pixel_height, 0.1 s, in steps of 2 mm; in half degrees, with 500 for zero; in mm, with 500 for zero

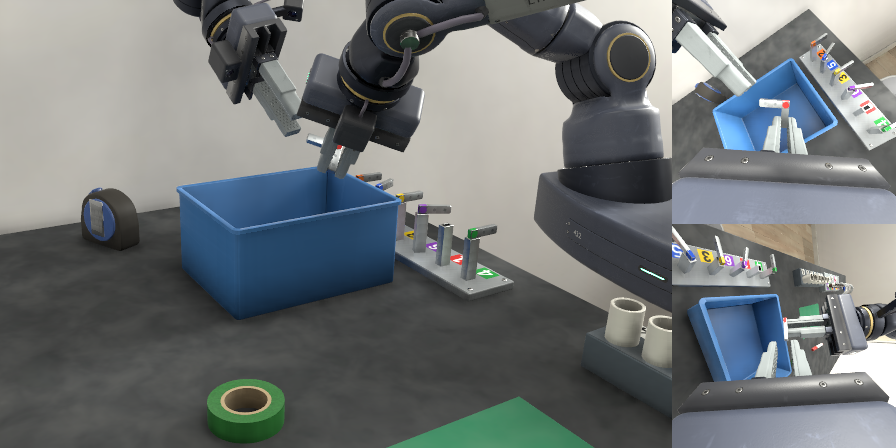R -43 191 837, 53 60 -59, 26 -78 -57, 19. L 7 226 785, -24 79 57, 95 30 -1, 9. Camera 1222, 1 35 94, 100 -4 0

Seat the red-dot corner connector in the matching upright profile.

R294124512499500499500 L333161498512458470491
